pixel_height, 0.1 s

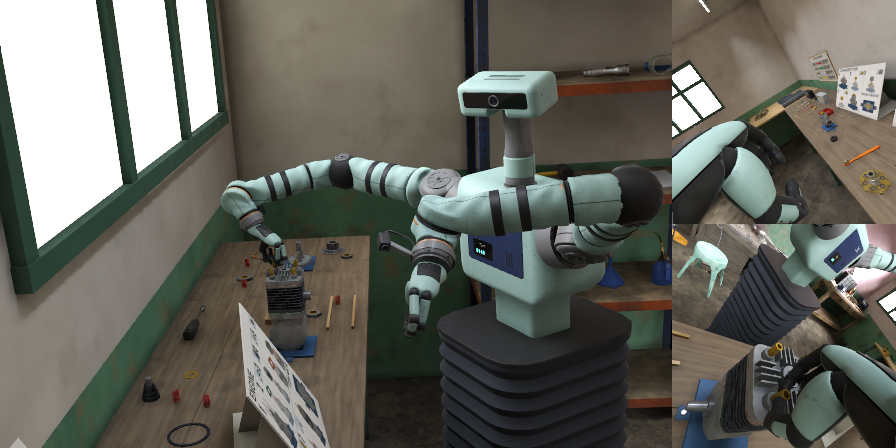R -205 664 1912, 0 100 1, 77 0 -63, 1, tips 15 29 90, 16 48 92, 6 37 53. L 70 473 1019, -31 91 -28, 0 30 96, 13, tips 14 -21 91, 14 -57 91, 6 -36 62. Base. Camera 886, -2 28 96, 100 7 0

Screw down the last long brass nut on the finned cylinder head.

R273265221500555501499t500502499i500496498m500500501 L406336413500500500501t500500500i500500500m500500500 B500500500
